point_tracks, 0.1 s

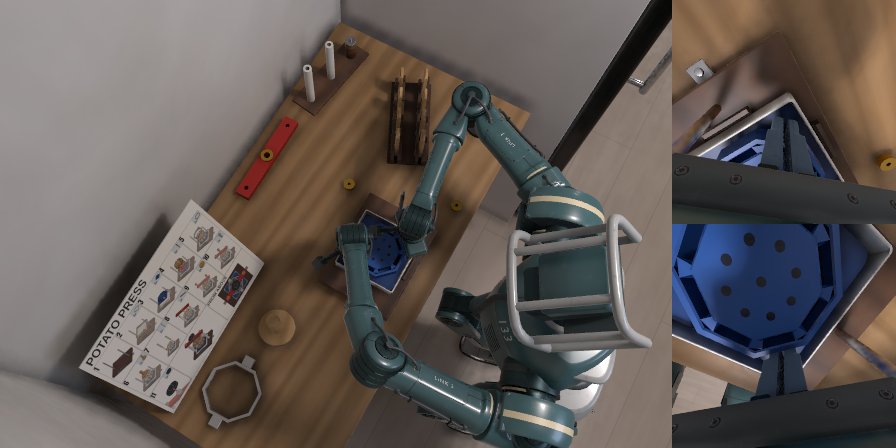R 176 45 1630, 2 24 97, -27 -93 24, 4. L 33 83 1618, -1 25 97, -27 -93 24, 4. Base. Camera 1607, -3 -34 -94
0: (410.6, 229.8, 1.513)
1: (407.4, 245.5, 1.627)
2: (404.6, 236.5, 1.633)
10: (350.3, 246.0, 1.502)
11: (347.2, 251.9, 1.621)
12: (349.9, 261.3, 1.616)
base: (0.000, 0.000, 0.000)

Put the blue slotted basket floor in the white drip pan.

0: (411.4, 229.6, 1.515)
1: (407.9, 246.1, 1.628)
2: (404.8, 235.9, 1.634)
10: (349.7, 246.3, 1.504)
11: (347.0, 251.6, 1.624)
12: (350.0, 262.0, 1.617)
